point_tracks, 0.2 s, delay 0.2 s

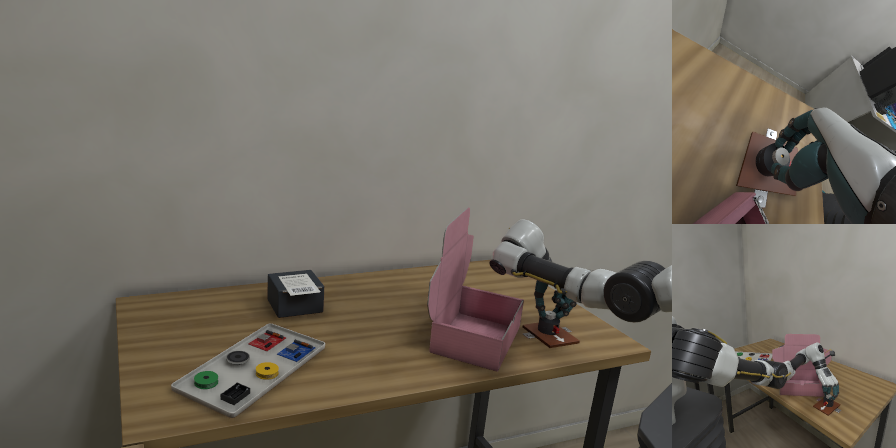R 520 214 1491, -4 94 33, 99 1 12, 21, tips 13 28 124, 23 64 124, 5 64 124, -10 43 56, -22 42 51. Base. Camera 1510, 4 -95 -32
0: (557.5, 265.5, 1.451)
1: (541.4, 311.1, 1.488)
2: (557.4, 310.9, 1.493)
3: (0.013, 0.028, 0.124)
4: (0.023, 0.064, 0.124)
5: (0.005, 0.064, 0.124)
6: (-0.010, 0.043, 0.056)
7: (-0.022, 0.042, 0.051)
base: (0.000, 0.000, 0.000)

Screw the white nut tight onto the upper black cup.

0: (557.5, 265.4, 1.452)
1: (542.5, 312.7, 1.480)
2: (556.8, 309.5, 1.500)
3: (0.014, 0.026, 0.124)
4: (0.023, 0.068, 0.125)
5: (0.005, 0.067, 0.124)
6: (-0.010, 0.042, 0.059)
7: (-0.022, 0.040, 0.053)
